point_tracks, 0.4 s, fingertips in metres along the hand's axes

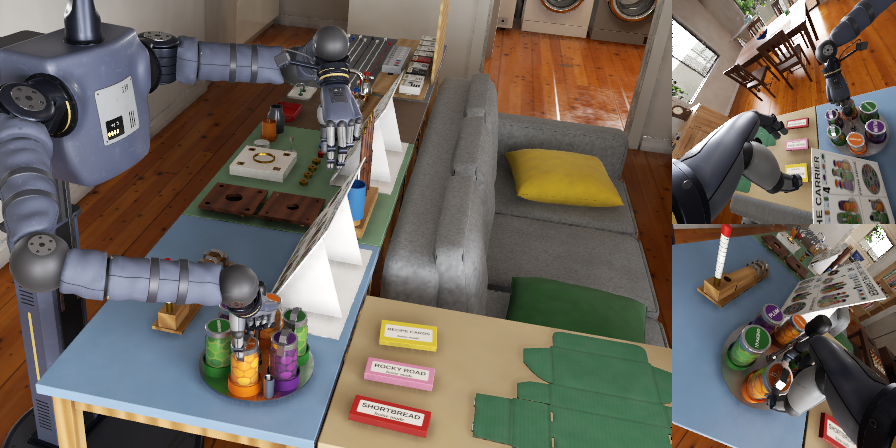R -172 225 1494, -7 88 47, 20 -45 87, 36, tips 16 11 125, 16 80 125, 7 45 63, -10 43 56, -22 41 51. L -13 -138 1559, -7 88 47, -24 -47 85, 66, tips 15 -6 124, 24 -87 125, 6 -88 125, -10 -40 66, -21 -39 60. Base. Camera 1034, 7 -88 -48
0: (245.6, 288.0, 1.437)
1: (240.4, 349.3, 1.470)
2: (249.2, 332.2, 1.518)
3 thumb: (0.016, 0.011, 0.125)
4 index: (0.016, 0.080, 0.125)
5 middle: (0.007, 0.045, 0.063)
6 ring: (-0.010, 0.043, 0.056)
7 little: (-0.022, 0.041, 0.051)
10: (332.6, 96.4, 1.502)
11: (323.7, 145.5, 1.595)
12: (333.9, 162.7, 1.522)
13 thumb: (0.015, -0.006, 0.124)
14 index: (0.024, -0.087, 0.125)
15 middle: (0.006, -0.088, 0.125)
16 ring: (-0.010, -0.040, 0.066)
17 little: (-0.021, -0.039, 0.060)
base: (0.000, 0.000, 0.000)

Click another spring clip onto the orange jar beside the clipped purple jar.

0: (245.7, 287.9, 1.437)
1: (240.1, 350.0, 1.467)
2: (249.7, 331.4, 1.520)
3 thumb: (0.016, 0.007, 0.125)
4 index: (0.016, 0.084, 0.125)
7 little: (-0.021, 0.041, 0.051)
10: (332.4, 96.3, 1.503)
11: (323.5, 145.4, 1.596)
12: (333.7, 162.6, 1.522)
14 index: (0.023, -0.087, 0.125)
16 ring: (-0.010, -0.040, 0.065)
